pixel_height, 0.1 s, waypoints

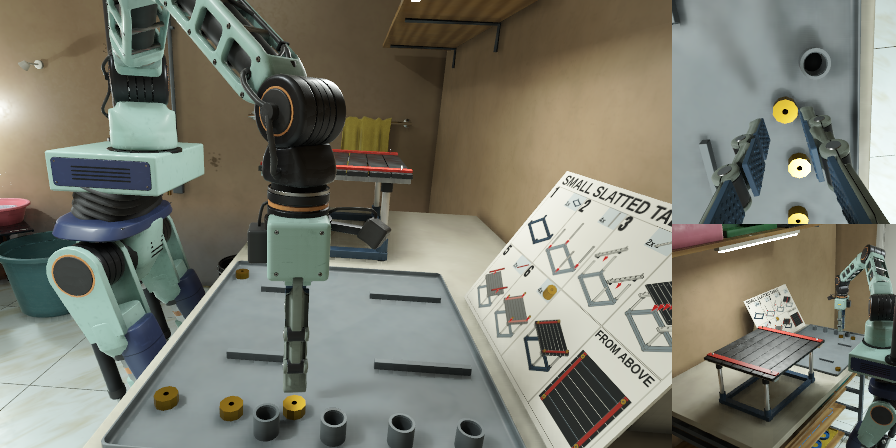R -34 290 412, 0 100 0, 11 0 -99, 32. Base. Camera 362, 1 28 96, 100 -5 0

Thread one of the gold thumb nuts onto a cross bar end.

R295375054500500500500 B500501500
